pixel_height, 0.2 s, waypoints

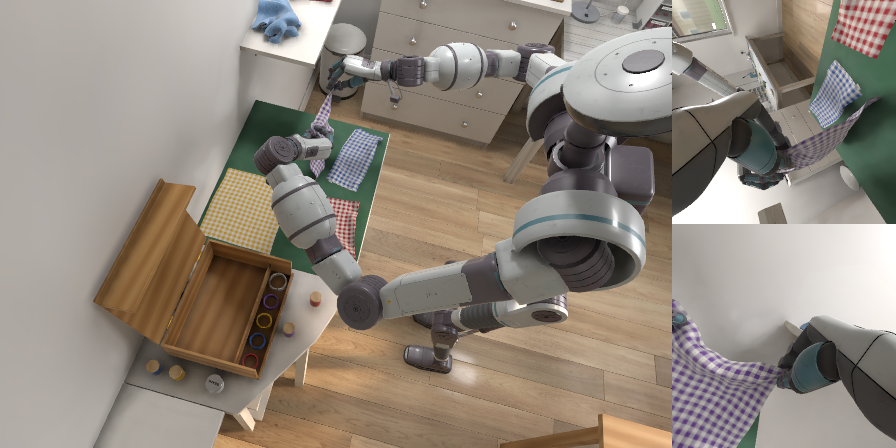R 89 1090 1123, -58 80 14, -78 -59 20, 0, tips 20 52 154, 30 67 156, 5 61 154. L 32 1108 931, -1 41 91, -99 -12 4, 0, tips 18 -47 154, 30 -60 154, 5 -62 155. Base. Camera 1328, 8 87 49, 100 -9 0

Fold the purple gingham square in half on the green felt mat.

R330085229501500504500t502511497i499492497m500498499 L311134213500501507500t504488497i499505498m501504498
